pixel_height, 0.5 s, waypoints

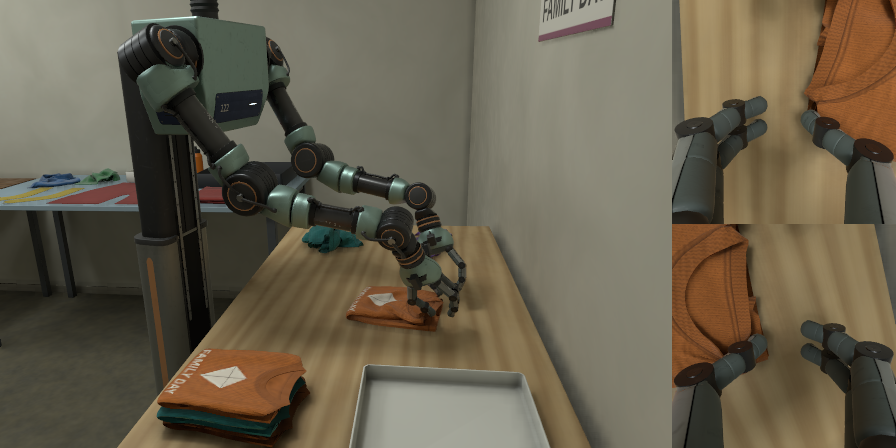R 218 514 1070, 45 87 19, 84 -34 -42, 30, tips 0 -24 146, 12 23 147, -12 23 147. L 261 516 1195, 24 87 -43, -92 34 18, 30, tips 0 24 146, 12 -23 147, -12 -23 147. Base. Camera 565, -1 28 96, 100 3 0

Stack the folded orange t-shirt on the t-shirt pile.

R442306062500501498509t500496500i500504500m500504500 L453280062499499497508t500504500i500496500m500497500
